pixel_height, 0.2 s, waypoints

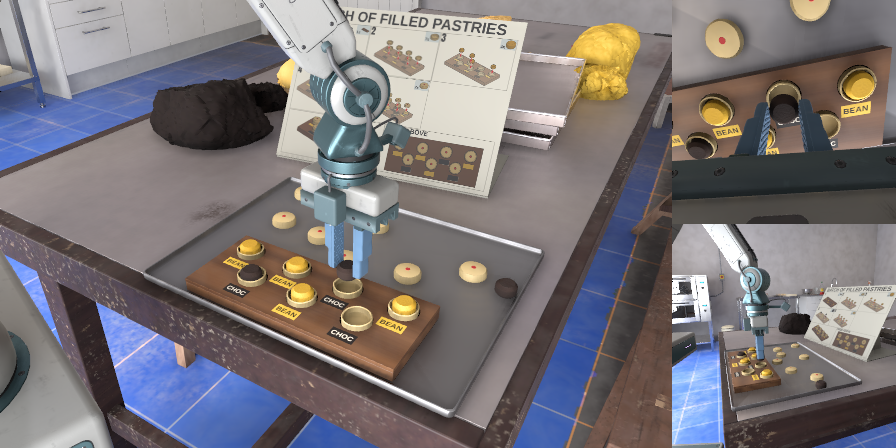R 14 411 587, 0 100 0, 78 0 -62, 28. Base. Camera 477, 0 52 85, 100 0 0

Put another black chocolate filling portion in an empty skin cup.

R347274045500501500499 B500500500
